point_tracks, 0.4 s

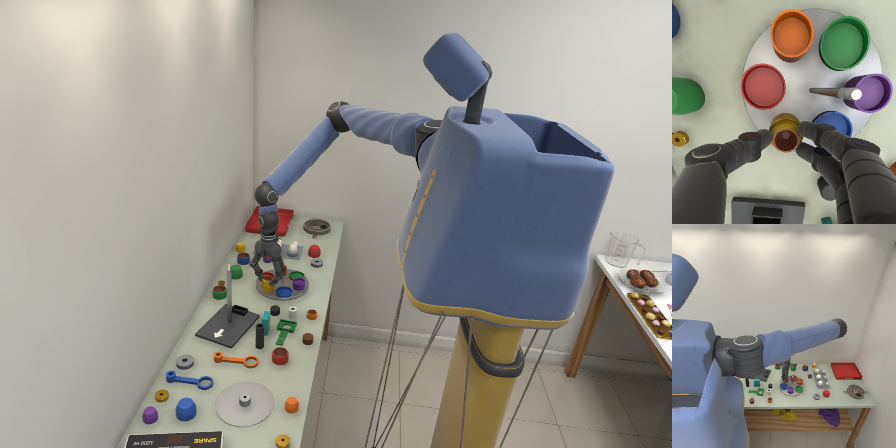R -276 215 2022, -9 89 45, 94 23 -26, 31, tips 0 -27 176, 15 27 178, -15 27 178. Base. Camera 1979, 8 -89 -46
0: (267.0, 250.8, 1.967)
1: (260.6, 274.9, 2.029)
2: (272.1, 278.1, 2.015)
3: (0.000, -0.027, 0.176)
4: (0.015, 0.027, 0.178)
5: (-0.015, 0.027, 0.178)
base: (0.000, 0.000, 0.000)

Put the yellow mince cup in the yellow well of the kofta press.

0: (267.0, 250.8, 1.967)
1: (260.1, 274.8, 2.029)
2: (272.4, 278.3, 2.015)
3: (0.000, -0.029, 0.177)
4: (0.015, 0.029, 0.178)
5: (-0.015, 0.029, 0.178)
